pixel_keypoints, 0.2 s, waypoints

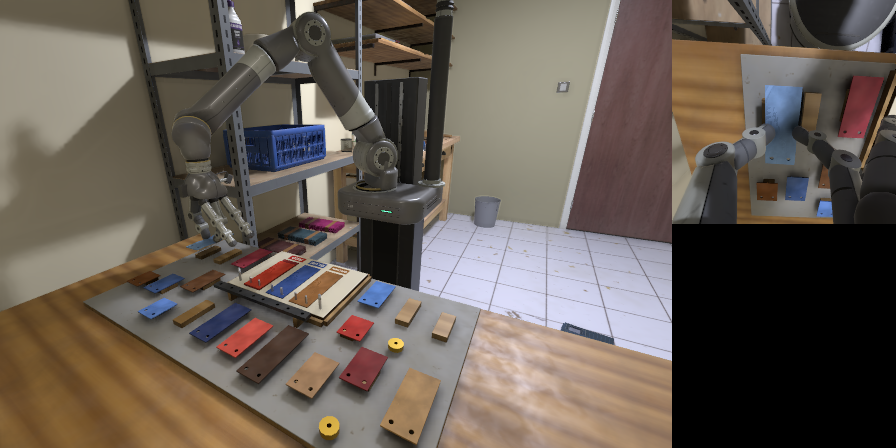R -351 26 893, 3 94 35, 85 16 -50, 22, tips 0 -24 176, 30 123 159, 0 21 179, -30 123 159. Base. Camera 408, -3 -94 -35

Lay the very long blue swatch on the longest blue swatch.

R376447462380509460387512468t500503499i500500500m500496499r500500500 B500500500
